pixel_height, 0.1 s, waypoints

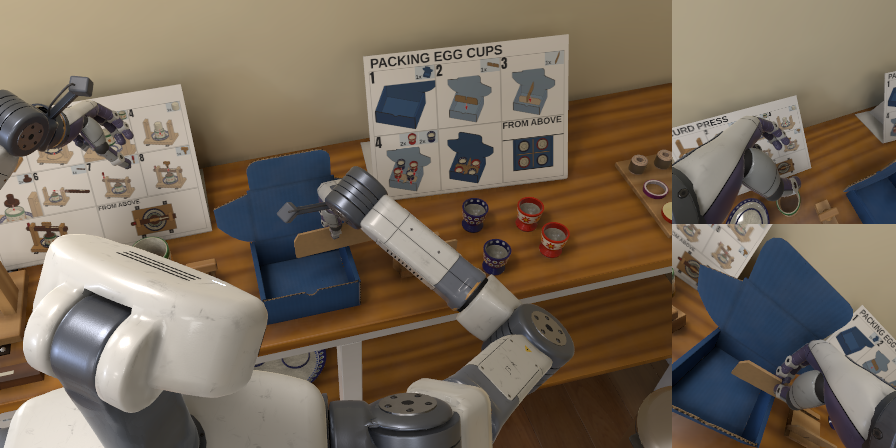R -34 920 813, -1 100 5, -22 -5 97, 0, tips 15 39 124, 24 52 125, 8 53 125, -9 40 58, -21 40 53. L -375 751 850, 48 87 11, 23 0 -97, 50, tips 15 -14 125, 24 -79 126, 6 -79 125, -10 -40 66, -22 -40 60. Base. Camera 1065, -2 74 67, 100 3 0

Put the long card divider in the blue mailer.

R300238137500500500500t503520492i497491496m498491495r499502498l500501499 L122147314500500501500t500499500i500500500m500500500r500500500l500501500 B500500500
